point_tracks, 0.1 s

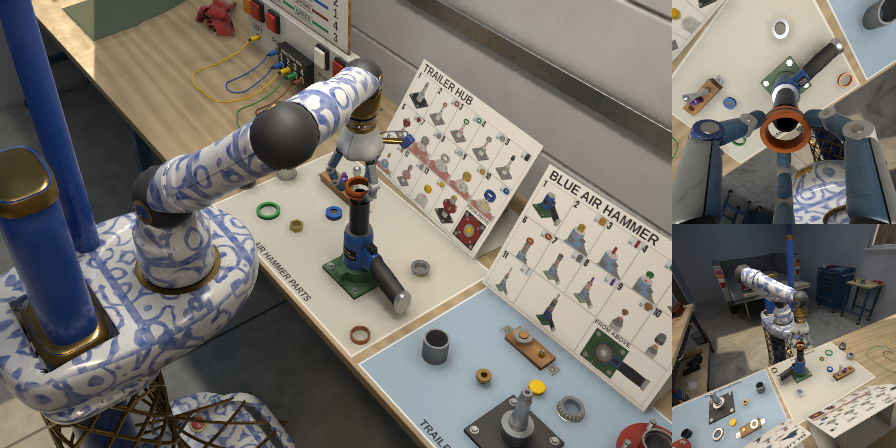R 48 -78 1520, 0 72 69, -55 58 -60, 51, tips 0 -32 146, 29 17 146, -29 17 146. Base. Camera 1231, 0 -73 -68
0: (359.8, 136.5, 1.437)
1: (367.9, 174.8, 1.541)
2: (349.1, 194.0, 1.499)
3: (0.000, -0.032, 0.146)
4: (0.029, 0.017, 0.146)
5: (-0.029, 0.017, 0.146)
base: (0.000, 0.000, 0.000)

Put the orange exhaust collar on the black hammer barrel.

0: (360.5, 138.8, 1.439)
1: (366.6, 178.6, 1.539)
2: (351.8, 193.9, 1.506)
3: (0.000, -0.020, 0.142)
4: (0.013, 0.010, 0.140)
5: (-0.012, 0.009, 0.140)
